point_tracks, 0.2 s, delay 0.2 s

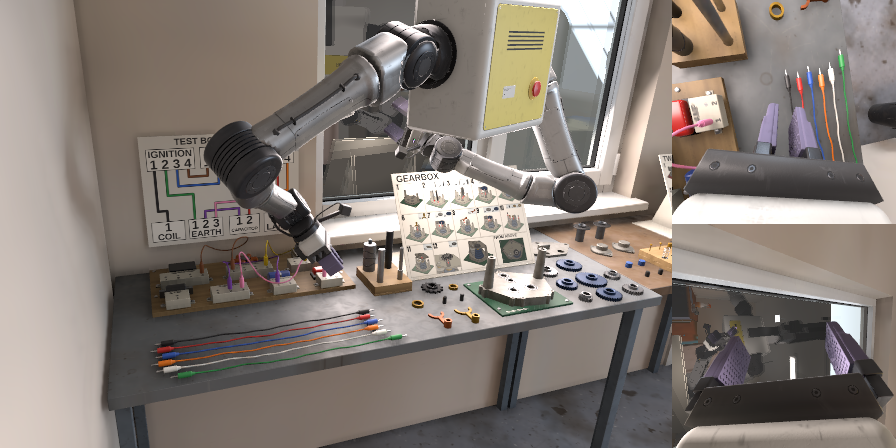R 159 -289 1436, -73 -63 26, 12 -49 -86, 94. L -4 98 1255, 58 76 29, 1 35 -94, 17. Base. Camera 1411, 3 -94 -35
0: (428.9, 141.8, 1.405)
1: (389.8, 129.2, 1.485)
2: (398.8, 101.0, 1.387)
10: (302.6, 226.1, 1.220)
11: (333.2, 268.2, 1.238)
12: (333.1, 261.5, 1.272)
base: (0.000, 0.000, 0.000)

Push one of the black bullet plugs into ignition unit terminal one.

0: (428.9, 141.9, 1.405)
1: (389.8, 129.2, 1.485)
2: (398.8, 101.0, 1.386)
10: (297.6, 264.3, 1.192)
11: (340.1, 291.8, 1.228)
12: (335.4, 284.6, 1.261)
